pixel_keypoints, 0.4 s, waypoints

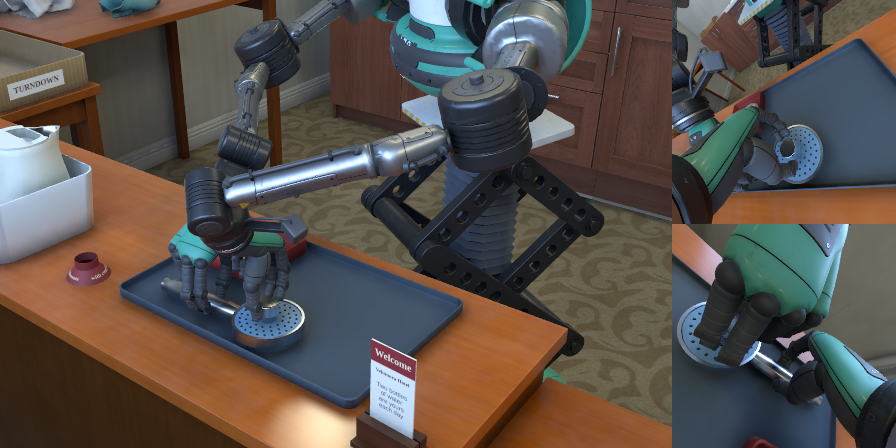R -178 108 1193, -2 89 46, -54 38 -75, 19, tips 14 29 124, 21 64 125, 10 63 124, -11 42 56, -22 42 51. L -95 104 1126, 1 89 46, -35 44 -83, 40, tips 15 -20 124, 24 -74 125, 7 -74 125, -10 -41 62, -21 -40 55. Base. Camera 680, -1 -88 -47

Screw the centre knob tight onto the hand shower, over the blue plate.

R371512506382615502371626511t508546474i499475490m495478489r500500500l500500500 L425499499441632499419600498t500501500i500499500m500499500r500500503l500500503 B500500500
